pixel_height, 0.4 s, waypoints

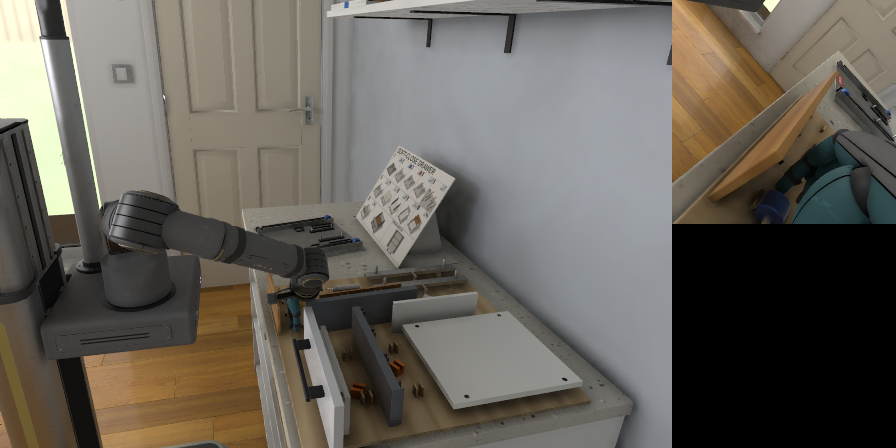R -83 602 908, -1 100 0, -29 0 96, 19, tips 13 17 104, 13 62 105, 5 37 63. Base. Camera 627, 1 37 93, 100 -2 0

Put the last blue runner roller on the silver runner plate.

R293320025500500500492t500505500i500494500m500500500
